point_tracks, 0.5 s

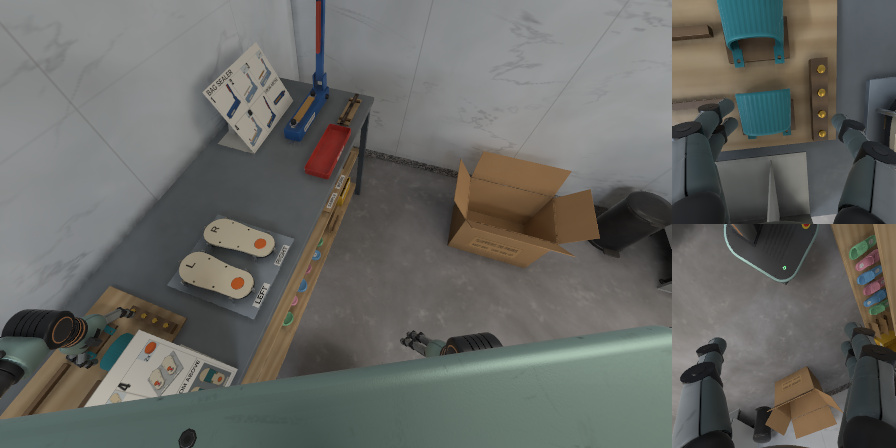R 222 328 648, -1 49 87, -63 -68 37, 126, tips 0 -75 146, 12 74 147, -12 74 147. L -583 290 713, -19 42 89, 48 -75 46, 108, tips 0 63 145, 12 -62 147, -12 -61 147. Base. Camera 1679, 0 -54 -84
0: (448.4, 360.3, 0.543)
1: (454.3, 391.3, 0.621)
2: (406.8, 337.2, 0.675)
3: (0.000, -0.075, 0.146)
4: (0.012, 0.074, 0.147)
5: (-0.012, 0.074, 0.147)
10: (79.4, 332.4, 0.606)
11: (129.0, 313.2, 0.742)
12: (86.8, 359.6, 0.683)
13: (0.000, 0.063, 0.145)
14: (0.012, -0.062, 0.147)
15: (-0.012, -0.061, 0.147)
base: (0.000, 0.000, 0.000)

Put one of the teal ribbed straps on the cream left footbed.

0: (448.4, 360.2, 0.543)
1: (454.4, 391.2, 0.621)
2: (406.8, 337.1, 0.675)
10: (72.2, 346.9, 0.605)
11: (120.8, 326.3, 0.741)
12: (82.3, 377.6, 0.676)
